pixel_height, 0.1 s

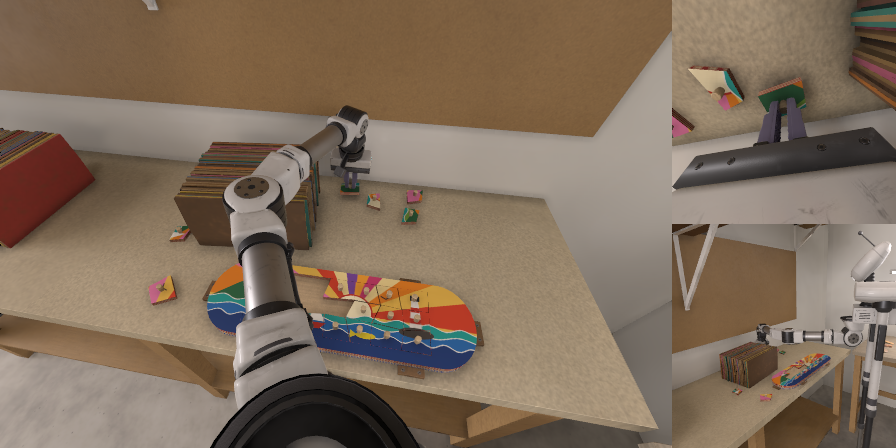R 45 554 688, 3 99 17, -99 0 16, 10. Base. Head -10 47. Camera 593, 0 73 68, 100 0 0

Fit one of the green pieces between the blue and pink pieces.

R349174080500492500490 B500500500 E501500
